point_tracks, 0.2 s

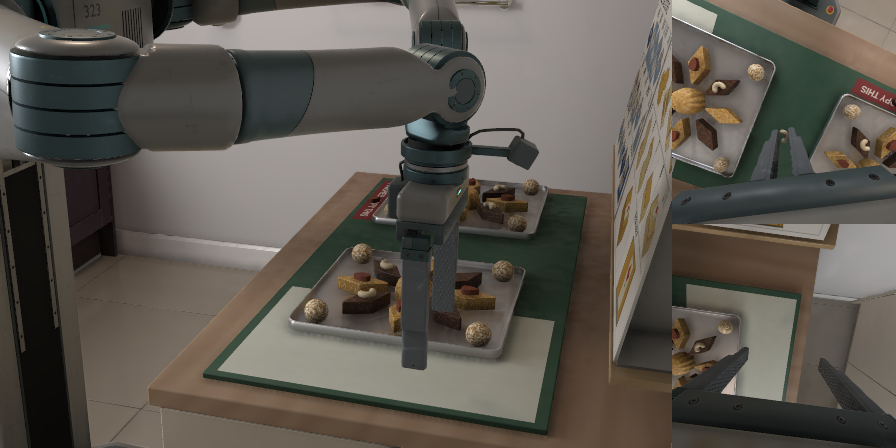R 99 109 946, 0 94 34, -31 32 -89, 128. L 147 -15 1375, -1 94 34, -24 -34 91, 17. Base. Camera 518, 0 -94 -34
0: (432.7, 218.7, 0.905)
1: (443.0, 297.8, 1.012)
2: (412.4, 357.4, 0.880)
10: (433.8, 137.7, 1.334)
11: (426.2, 209.5, 1.392)
12: (434.3, 217.4, 1.358)
base: (0.000, 0.000, 0.000)

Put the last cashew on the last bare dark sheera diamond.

0: (432.5, 219.3, 0.905)
1: (442.9, 298.2, 1.012)
2: (412.2, 358.0, 0.880)
10: (446.4, 152.0, 1.270)
11: (437.7, 227.2, 1.326)
12: (448.2, 235.0, 1.296)
